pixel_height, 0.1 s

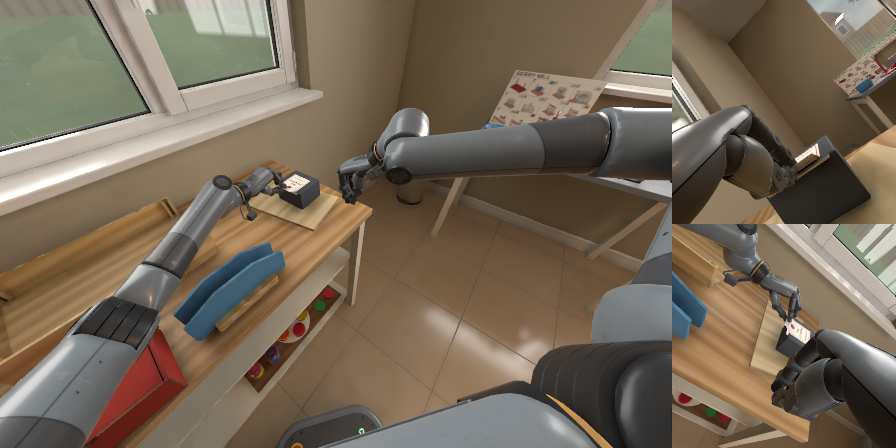R 39 369 462, -1 100 0, -74 -1 67, 0, tips 17 40 123, 24 52 125, 6 50 125, -13 52 121. L -187 457 636, 41 70 58, -40 71 -58, 0, tips 17 -37 124, 24 -50 125, 6 -51 124, -13 -49 121. Base. Camera 567, 0 71 70, 100 0 0

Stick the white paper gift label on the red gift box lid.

R350197198t501503499i500497499m500500500r499501500 L281183119498500501500t502484494i499510496m500503498r500502499 B500500500
